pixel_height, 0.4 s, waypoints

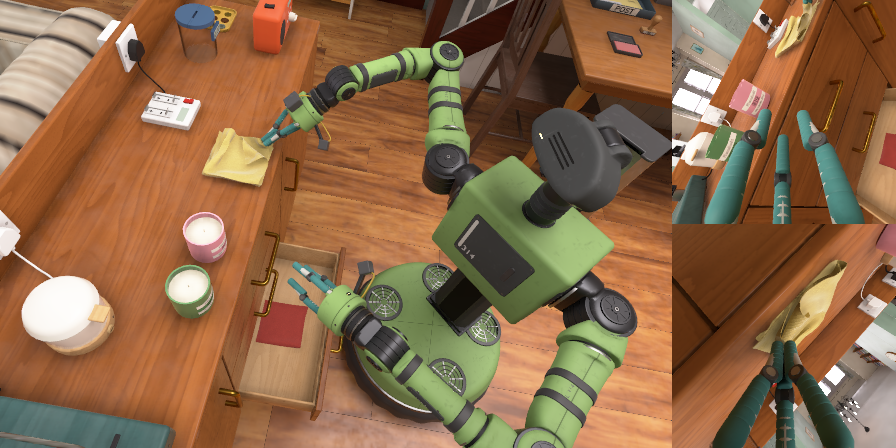R -69 763 727, -73 59 -33, 10 -39 -92, 2. L 29 756 365, -69 21 70, 71 41 57, 34. Camera 1383, 11 83 54, 99 -13 0

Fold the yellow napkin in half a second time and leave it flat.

R273140612515520476498 L299273626
